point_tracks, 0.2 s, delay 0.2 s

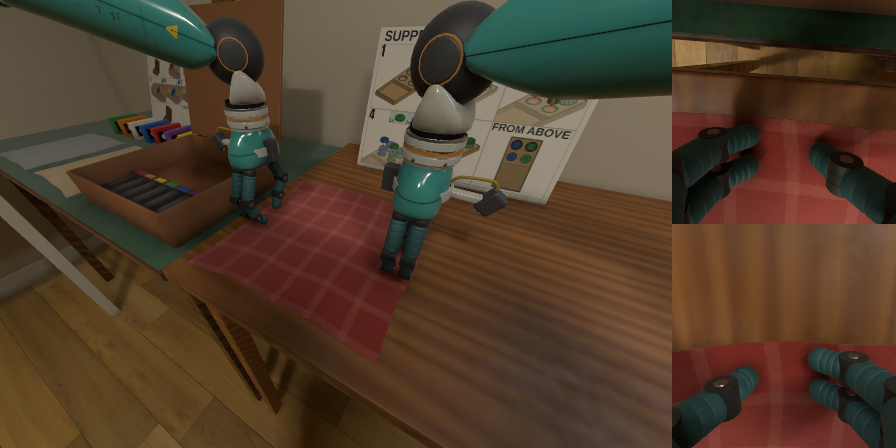R 99 46 339, -1 79 61, -47 54 -70, 33, tips 0 -26 145, 12 24 146, -12 24 146. L -130 -30 436, 0 79 61, 46 -54 71, 33, tips 0 25 145, 12 -24 146, -12 -25 146. Base. Head 30 38. Camera 262, 0 -79 -62
0: (421.9, 180.6, 0.265)
1: (406.9, 243.6, 0.357)
2: (397.2, 266.5, 0.320)
3: (0.000, -0.026, 0.145)
4: (0.012, 0.024, 0.146)
5: (-0.012, 0.024, 0.146)
10: (252.8, 143.4, 0.363)
11: (275.2, 200.5, 0.455)
12: (256.5, 214.2, 0.418)
13: (0.000, 0.025, 0.145)
14: (0.012, -0.024, 0.146)
15: (-0.012, -0.025, 0.146)
base: (0.000, 0.000, 0.000)
head: (0.524, 0.665)

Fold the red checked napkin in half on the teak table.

0: (421.4, 183.0, 0.267)
1: (404.7, 249.6, 0.351)
2: (399.1, 262.8, 0.330)
3: (0.000, -0.019, 0.146)
4: (0.012, 0.018, 0.146)
5: (-0.012, 0.017, 0.146)
10: (253.0, 145.9, 0.366)
11: (271.4, 205.2, 0.449)
12: (261.2, 212.7, 0.428)
13: (0.000, 0.018, 0.145)
14: (0.012, -0.018, 0.146)
15: (-0.012, -0.017, 0.146)
head: (0.522, 0.665)
